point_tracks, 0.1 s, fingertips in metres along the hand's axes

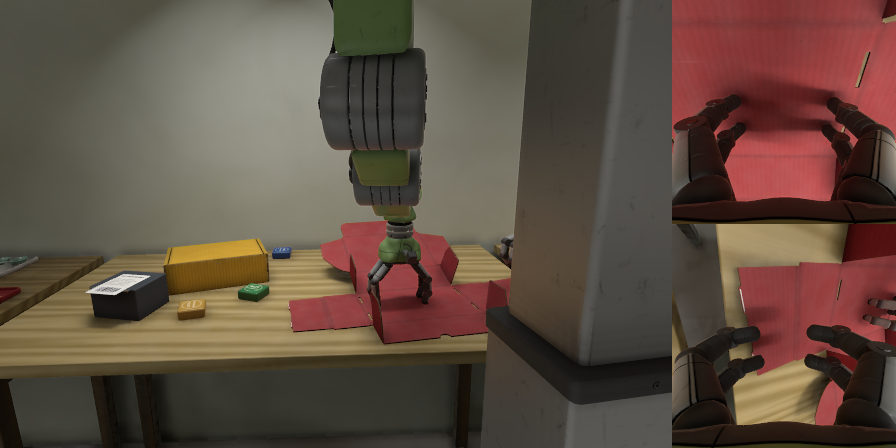R 444 117 982, -42 90 13, -89 -38 -24, 45, tips 18 -31 131, 18 30 131, -18 30 131, -18 -31 131. L 146 170 951, 3 97 23, -99 6 -13, 95, tips 18 55 146, 18 -55 147, -18 -55 146, -18 56 147. Base. Camera 402, -3 -97 -23
0: (544.7, 226.8, 0.967)
1: (530.9, 276.6, 0.990)
2: (509.6, 266.9, 0.974)
3 thumb: (0.018, -0.031, 0.131)
4 index: (0.018, 0.030, 0.131)
5 middle: (-0.018, 0.030, 0.131)
6 ring: (-0.018, -0.031, 0.131)
10: (398.5, 246.9, 0.922)
11: (373.8, 298.6, 0.943)
12: (421.8, 294.6, 0.958)
13 thumb: (0.018, 0.055, 0.146)
14 index: (0.018, -0.055, 0.147)
15 middle: (-0.018, -0.055, 0.146)
16 ring: (-0.018, 0.056, 0.147)
base: (0.000, 0.000, 0.000)

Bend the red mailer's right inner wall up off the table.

0: (541.3, 231.2, 0.968)
1: (535.0, 280.9, 0.995)
2: (512.1, 275.5, 0.981)
5 middle: (-0.018, 0.031, 0.131)
10: (398.7, 251.9, 0.922)
11: (373.8, 303.5, 0.942)
12: (421.8, 299.6, 0.957)
13 thumb: (0.018, 0.055, 0.147)
14 index: (0.018, -0.056, 0.147)
15 middle: (-0.018, -0.055, 0.147)
16 ring: (-0.018, 0.052, 0.148)
